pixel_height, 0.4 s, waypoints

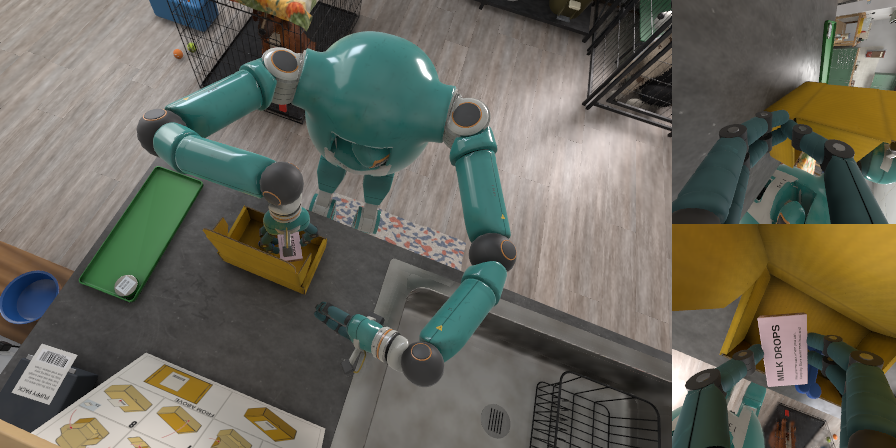R -47 733 264, 1 100 -9, -99 0 -15, 44, tips 0 -30 145, 12 31 147, -12 32 146. L 30 741 116, -71 53 46, -45 -85 29, 0, tips 0 5 144, 12 -3 146, -12 -3 146. Base. Camera 829, 7 92 39, 100 -8 0

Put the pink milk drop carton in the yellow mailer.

R289250054500500500485t500511497i500490498m500492498 L322309088t500498499i500501499m500502499
